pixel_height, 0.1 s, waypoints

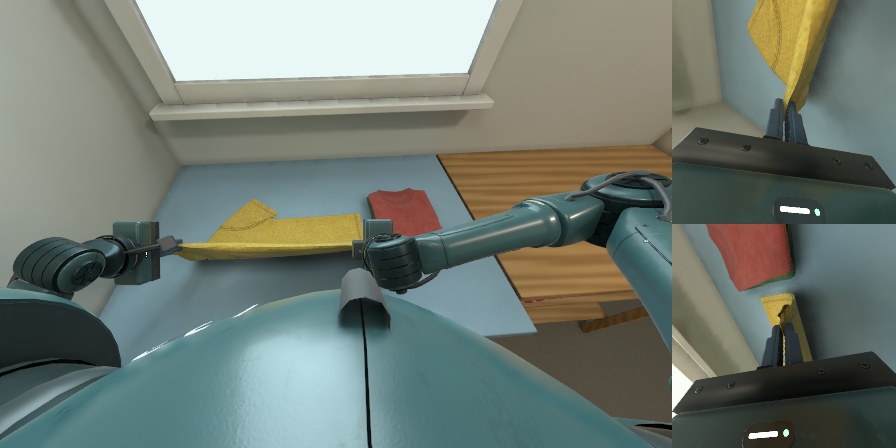R 74 428 279, -2 77 64, 0 64 -77, 5. L -364 428 274, -1 77 64, 0 64 -77, 5. Base. Head 5 52. Camera 564, 0 79 62, 100 0 0

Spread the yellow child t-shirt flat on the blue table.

R368248128499500500502 L174250128500500500502 B499500500
